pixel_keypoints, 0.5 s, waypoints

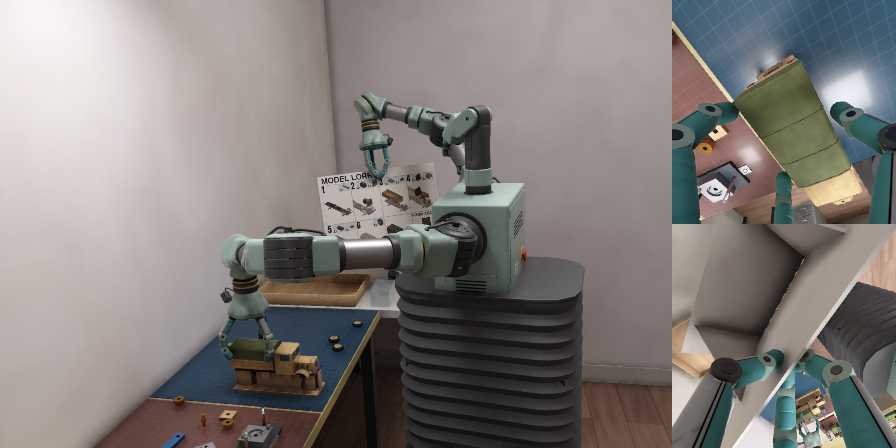R 140 -163 2009, 15 99 -2, 25 -6 -97, 0, tips 0 -8 146, 5 5 146, -5 5 146. L -196 298 1425, 8 97 22, 27 -23 93, 96, tips 0 56 147, 48 -28 147, -48 -28 147. Base. Camera 704, -8 -97 -23

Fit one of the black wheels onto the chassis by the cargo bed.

R535372500539426506543423493t500523484i473483476m526483477 L431567513447616522430653523t500500500i500500500m500500500 B500500500
